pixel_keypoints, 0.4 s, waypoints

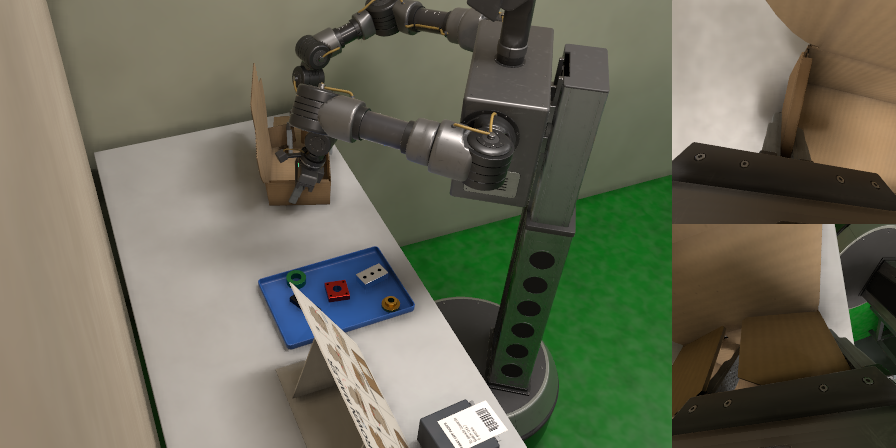R -74 -214 2234, 2 97 23, 100 -2 0, 104. L -115 -74 2066, -38 69 61, -4 -67 74, 9. Base. Camera 1370, 1 -74 -68

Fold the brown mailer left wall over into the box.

R472332502455395502494391501 L473415507457459507457473501 B500500499
